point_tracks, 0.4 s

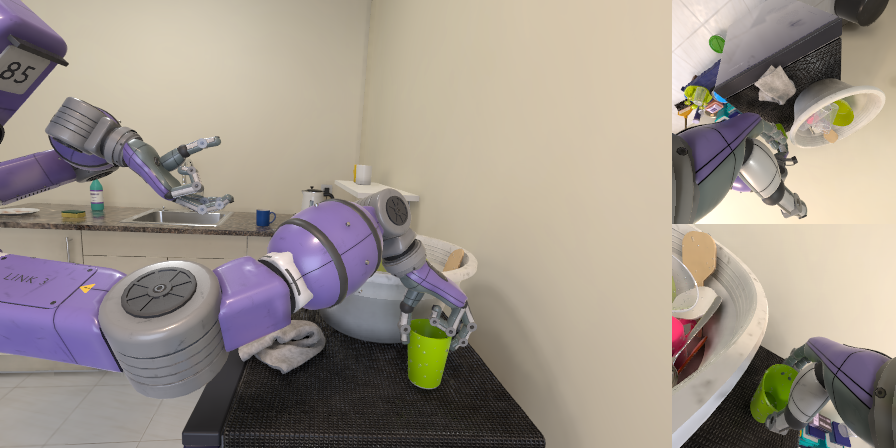R 151 182 540, -7 97 24, 100 7 1, 58, tips 14 8 124, 23 81 125, 6 81 125, -10 42 56. L -202 -91 582, 97 -19 12, -19 -98 -5, 85, tips 15 4 124, 24 -97 126, 6 -96 126, -10 -40 66. Camera 362, 7 -98 -19
0: (440.2, 266.4, 0.511)
1: (405.2, 334.9, 0.539)
2: (453.6, 338.1, 0.540)
3: (0.014, 0.008, 0.124)
4: (0.023, 0.081, 0.125)
5: (0.006, 0.081, 0.125)
6: (-0.010, 0.042, 0.056)
10: (145.9, 182.6, 0.568)
11: (211.8, 139.9, 0.579)
12: (224.4, 200.1, 0.584)
13: (0.015, 0.004, 0.124)
14: (0.024, -0.097, 0.126)
15: (0.006, -0.096, 0.126)
16: (-0.010, -0.040, 0.066)

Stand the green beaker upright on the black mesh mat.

0: (439.2, 273.3, 0.513)
1: (408.9, 341.3, 0.542)
2: (448.1, 343.9, 0.543)
3: (0.015, 0.023, 0.123)
4: (0.023, 0.074, 0.125)
5: (0.006, 0.072, 0.123)
6: (-0.010, 0.041, 0.057)
10: (145.9, 182.7, 0.568)
11: (211.8, 140.1, 0.579)
12: (224.4, 200.1, 0.584)
14: (0.024, -0.096, 0.125)
15: (0.006, -0.097, 0.126)
16: (-0.010, -0.040, 0.065)
